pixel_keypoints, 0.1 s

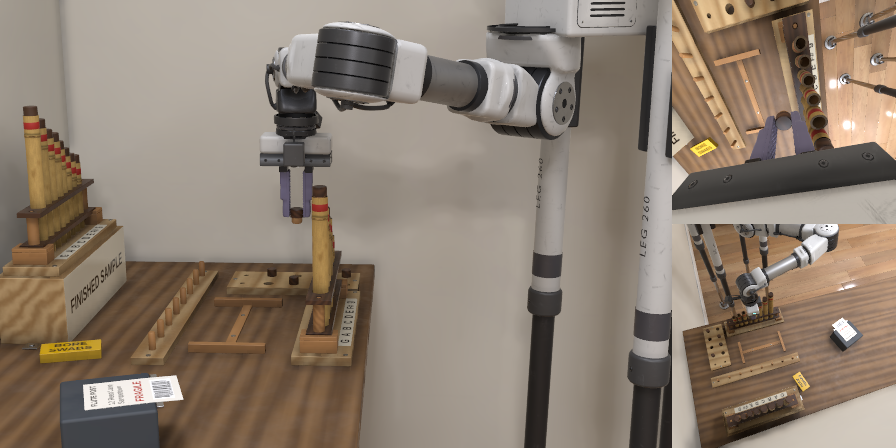R -63 -24 1581, 0 97 24, 100 2 -6, 21. Base. Camera 1308, -1 -97 -24

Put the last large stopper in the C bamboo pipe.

R479342489467454489490453489 B500500500
